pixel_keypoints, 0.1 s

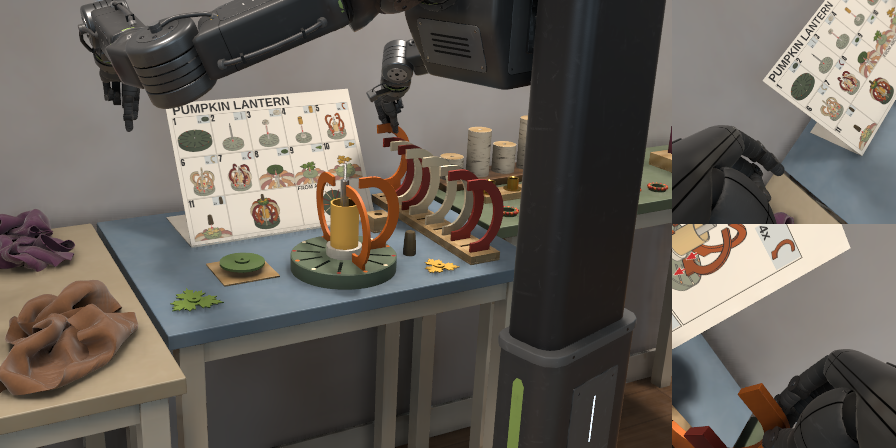R 130 -219 2009, 30 83 47, -43 -32 84, 2, tips 13 33 105, 20 46 106, 6 47 105, -8 34 51, -17 33 46. L -349 -179 1508, -1 94 35, 10 35 -93, 45, tips 13 0 104, 13 -79 105, 6 -37 62, -8 -34 55, -18 -32 50. Base. Camera 1472, 1 -94 -35

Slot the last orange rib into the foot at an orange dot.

R541283500557355501555354498t501513496i498493497m499494497r500500499l500500499 L291237500294350499299336502t500500500i500500500m500500500r500500500l500500499 B500500500
